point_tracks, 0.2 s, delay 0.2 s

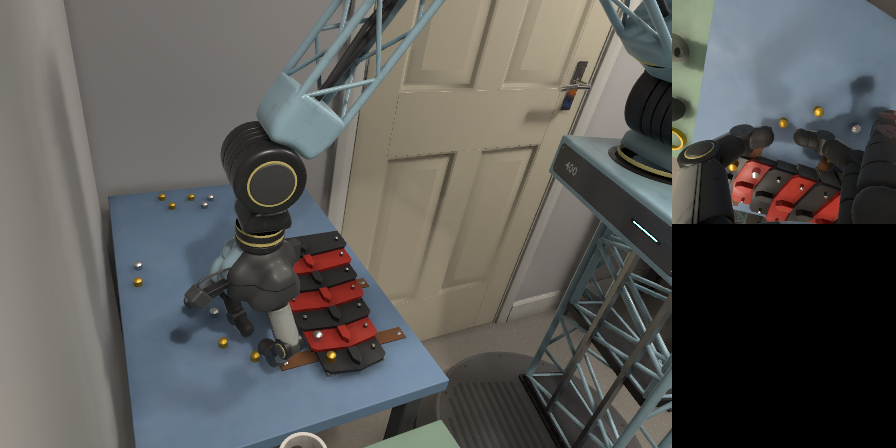R -114 168 683, -12 84 54, -70 -45 55, 23, tips 0 -24 158, 30 121 161, 0 22 160, -30 125 157. Camera 555, 11 -83 -54
0: (257.4, 275.5, 0.619)
1: (264.2, 350.0, 0.671)
2: (245.8, 332.1, 0.695)
3: (0.000, -0.024, 0.158)
4: (0.030, 0.121, 0.161)
5: (0.000, 0.022, 0.160)
6: (-0.030, 0.125, 0.157)

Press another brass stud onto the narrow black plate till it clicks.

0: (255.9, 287.6, 0.630)
1: (262.1, 359.3, 0.683)
2: (245.3, 342.6, 0.705)
3: (0.000, -0.023, 0.158)
4: (0.030, 0.125, 0.157)
5: (0.000, 0.020, 0.160)
